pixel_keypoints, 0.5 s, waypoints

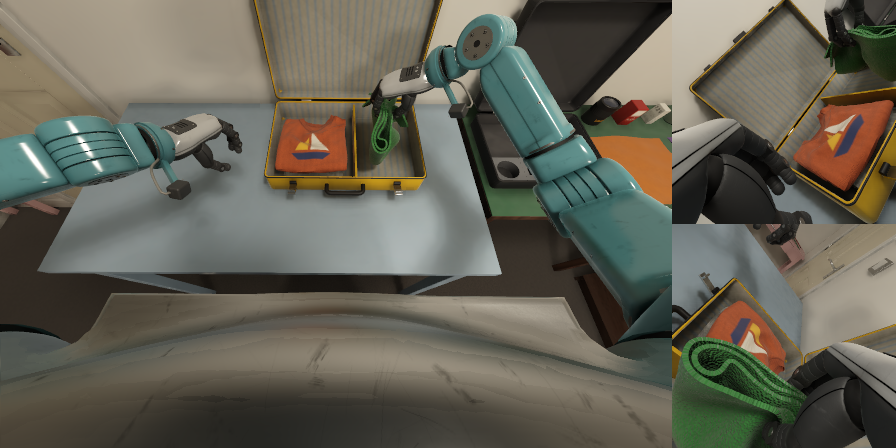R 125 -264 543, -2 17 99, -96 -27 2, 9, tips 16 38 123, 21 62 125, 4 61 125. L -225 -143 475, 10 17 98, -39 91 -12, 28, tips 15 -25 124, 21 -68 125, 4 -69 125. Base. Head 1 66. Camera 554, 0 -41 -91

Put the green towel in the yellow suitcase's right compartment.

R570279541566338528558336533t500509497i499494499m500497499 L352346500390411501399385499t500500500i500500500 B500500500
